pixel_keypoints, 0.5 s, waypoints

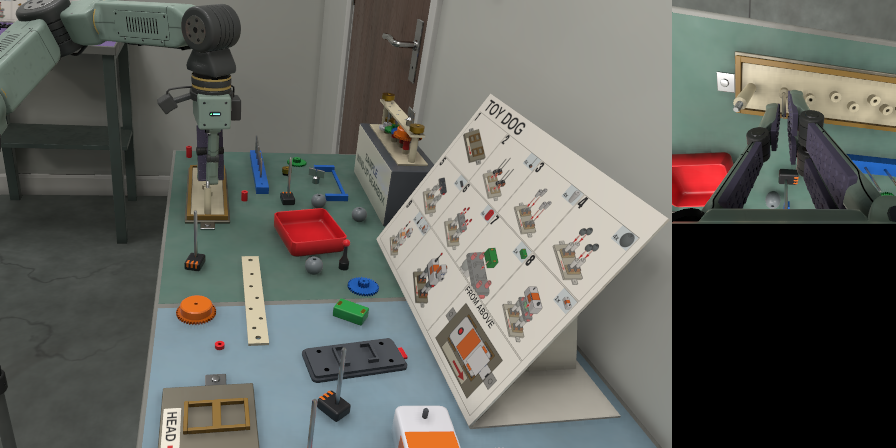R -217 -89 1052, -10 88 46, -31 -47 83, 7. Base. Camera 497, 10 -88 -46

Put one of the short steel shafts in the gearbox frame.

R375309492377416491374404495 B500500500
